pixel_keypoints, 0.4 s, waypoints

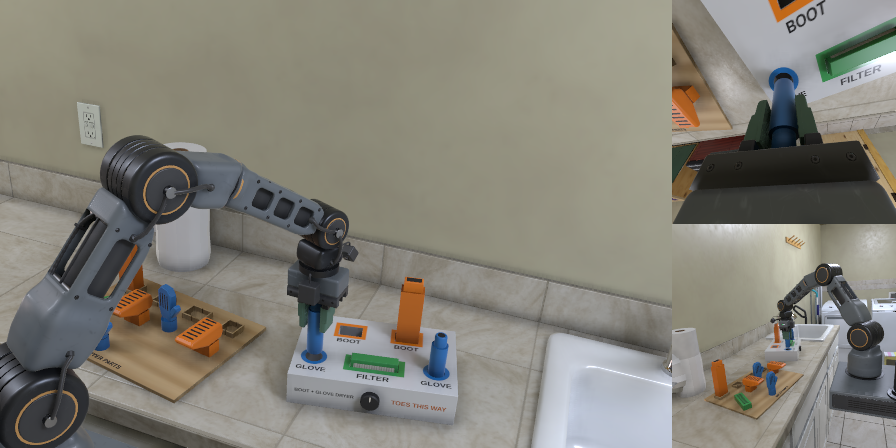R -35 170 1196, -6 91 42, 92 21 -33, 28. Base. Camera 809, 6 -90 -42

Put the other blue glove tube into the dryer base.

R482557502470641501489648504 B500500500
